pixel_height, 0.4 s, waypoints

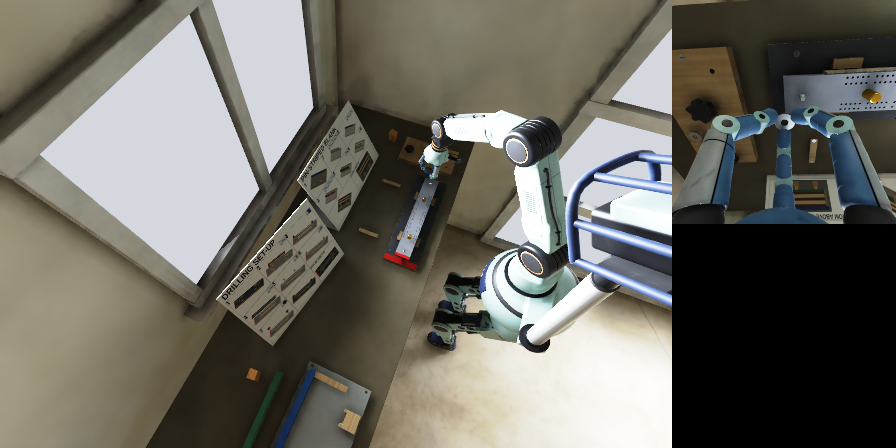R 351 1148 852, 1 100 0, -84 1 -54, 18, tips 0 -17 146, 15 9 146, -14 8 146. Base. Camera 1238, -3 88 47, 100 3 0

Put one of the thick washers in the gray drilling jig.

R431179076499476501486t500507497i491495495m510496496 B500500500
